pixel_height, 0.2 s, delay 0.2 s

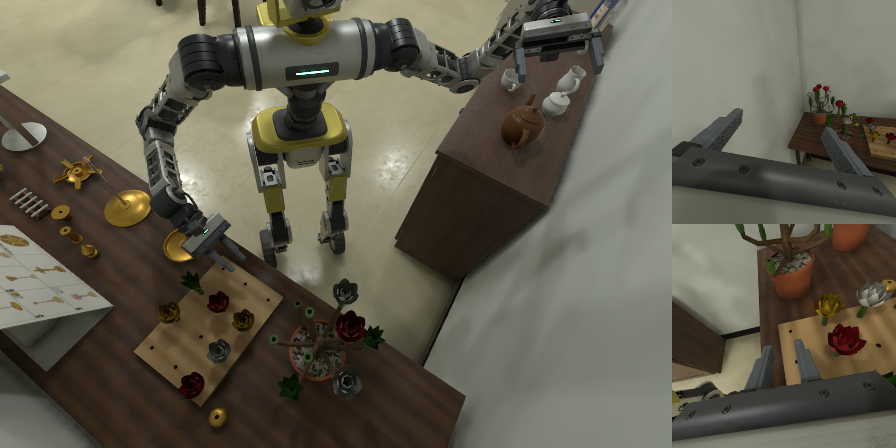R -191 785 323, 67 60 -44, -55 0 -84, 29. L 447 359 552, -16 10 -98, -91 36 18, 110. Base. Camera 918, 7 87 49, 100 -8 0

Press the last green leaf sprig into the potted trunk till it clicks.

R205259090501500502500 L558069559 B500500500
